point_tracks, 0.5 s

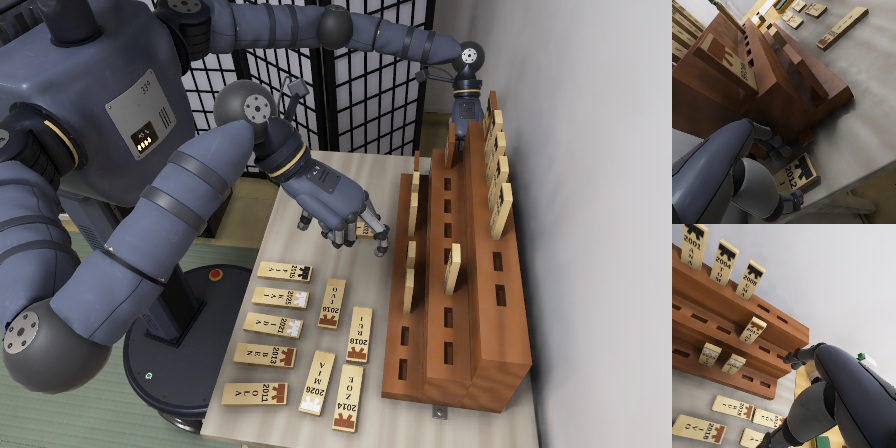R 7 14 661, 5 66 75, 93 24 -27, 96, tips 15 -12 123, 24 105 124, 6 106 125, -10 40 67, -21 39 59. L 291 -163 1109, 11 67 73, 11 -74 66, 43, tips 15 -18 124, 23 -76 125, 7 -75 125, -10 -40 66, -21 -39 60. Base. Camera 1585, -5 -65 -76
0: (336.7, 170.9, 0.570)
1: (303.2, 223.1, 0.676)
2: (379.0, 243.3, 0.645)
3: (0.015, -0.012, 0.123)
4: (0.024, 0.105, 0.124)
5: (0.006, 0.106, 0.125)
6: (-0.010, 0.040, 0.067)
7: (-0.021, 0.039, 0.059)
10: (460.6, 112.9, 1.021)
11: (455.5, 147.0, 1.130)
12: (457.2, 163.9, 1.088)
13: (0.015, -0.018, 0.124)
14: (0.023, -0.076, 0.125)
15: (0.007, -0.075, 0.125)
16: (-0.010, -0.040, 0.066)
17: (-0.021, -0.039, 0.060)
base: (0.000, 0.000, 0.000)

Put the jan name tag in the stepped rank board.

0: (336.6, 171.1, 0.570)
1: (303.2, 223.1, 0.676)
2: (379.1, 243.4, 0.645)
5: (0.005, 0.106, 0.125)
6: (-0.010, 0.040, 0.066)
10: (459.5, 118.2, 1.029)
11: (454.6, 151.5, 1.137)
12: (456.2, 168.4, 1.096)
16: (-0.010, -0.040, 0.065)
